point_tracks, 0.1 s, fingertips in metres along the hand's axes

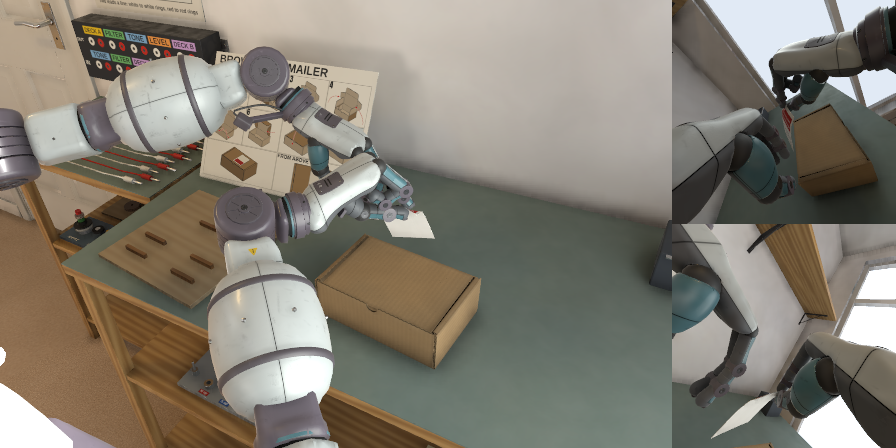R 104 -29 871, 77 31 55, 55 -76 -34, 0, tips 21 46 153, 25 63 154, 9 56 78. L 28 -48 985, 23 82 52, -89 -4 46, 30, tips 21 -32 153, 30 -83 154, 6 -83 154. Base. Camera 710, -6 -80 -59
0: (343.2, 176.5, 0.804)
1: (398.7, 209.2, 0.874)
2: (406.3, 199.2, 0.868)
3 thumb: (0.021, 0.046, 0.153)
4 index: (0.025, 0.063, 0.154)
5 middle: (0.009, 0.056, 0.078)
10: (335.2, 133.2, 0.922)
11: (338.2, 195.0, 0.996)
12: (364.1, 195.6, 0.973)
13 thumb: (0.021, -0.032, 0.153)
14 index: (0.030, -0.083, 0.154)
15 middle: (0.006, -0.083, 0.154)
base: (0.000, 0.000, 0.000)

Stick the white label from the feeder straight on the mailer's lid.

0: (343.3, 177.7, 0.805)
1: (398.7, 210.3, 0.875)
2: (406.3, 200.2, 0.869)
3 thumb: (0.023, 0.053, 0.151)
4 index: (0.027, 0.057, 0.152)
10: (335.1, 133.2, 0.922)
11: (338.1, 195.0, 0.996)
12: (364.0, 195.6, 0.973)
